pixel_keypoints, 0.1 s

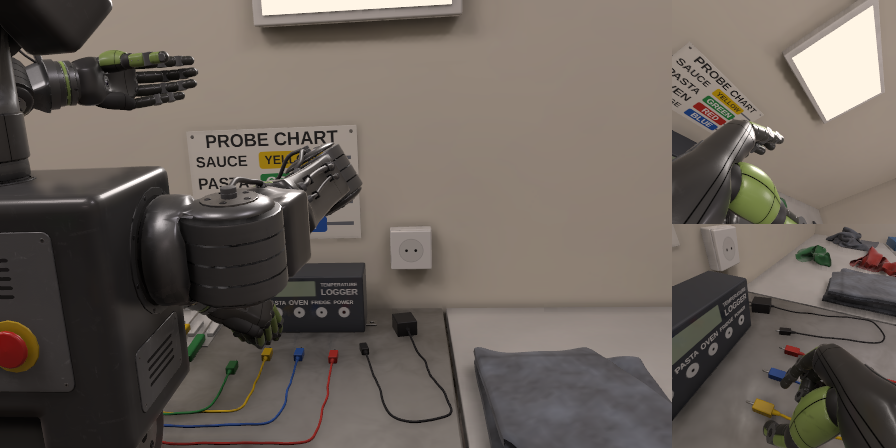R -137 200 1138, 9 69 71, 99 -3 -10, 25, tips 15 19 124, 15 74 125, 6 43 74, -10 40 66, -21 39 59. L -229 -230 897, 99 -12 -9, -7 16 -98, 96, tips 15 12 123, 21 -106 124, 4 -106 125, -13 -107 122, -28 -104 102. Base. Camera 1325, -5 -97 -25

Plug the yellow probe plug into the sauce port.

R413610509415670508435670508t500504500i500496500m500500500r500500500l500500500 L259275501 B500500500
